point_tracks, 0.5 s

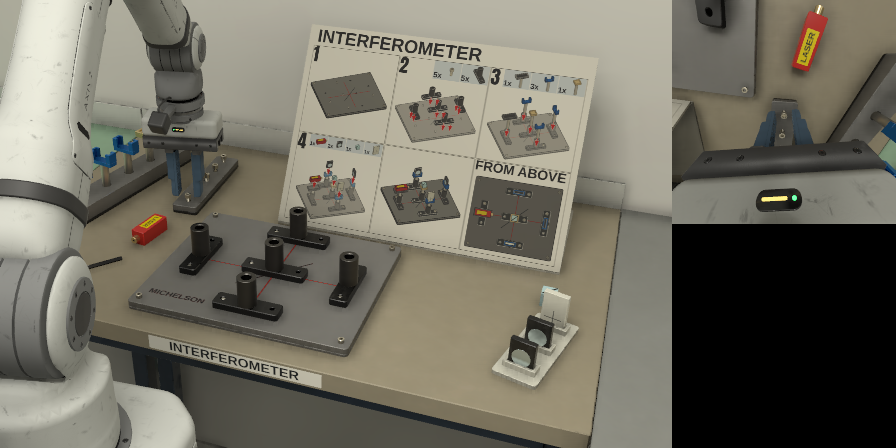R -228 -57 1356, -2 86 50, -99 -6 8, 23. Base. Camera 670, 1 -87 -50
0: (180.8, 113.6, 1.296)
1: (200.0, 186.9, 1.355)
2: (172.9, 185.2, 1.358)
base: (0.000, 0.000, 0.000)

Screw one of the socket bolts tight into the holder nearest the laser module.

0: (181.1, 118.1, 1.300)
1: (193.2, 190.5, 1.359)
2: (180.4, 189.7, 1.361)
